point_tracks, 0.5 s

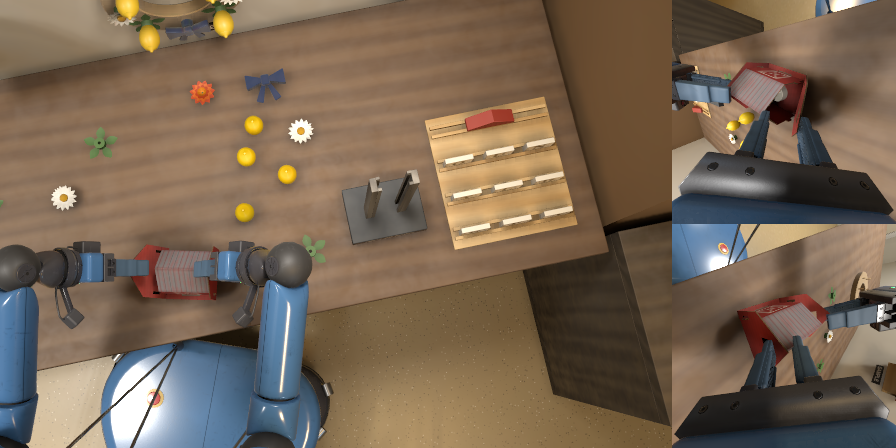R -234 85 1312, -71 8 70, -70 -13 -70, 26. L -371 81 1315, 62 5 78, -78 7 62, 40. Base. Camera 1410, -1 -15 -99
0: (248.0, 266.6, 1.228)
1: (217.4, 270.3, 1.328)
2: (196.5, 268.1, 1.296)
10: (73.2, 267.2, 1.221)
11: (122.7, 267.7, 1.334)
12: (142.7, 266.7, 1.296)
base: (0.000, 0.000, 0.000)

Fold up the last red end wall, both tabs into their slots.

0: (247.5, 266.7, 1.230)
1: (217.3, 270.7, 1.330)
2: (196.5, 268.5, 1.298)
10: (89.0, 260.3, 1.229)
11: (142.8, 267.4, 1.333)
12: (159.9, 266.0, 1.291)
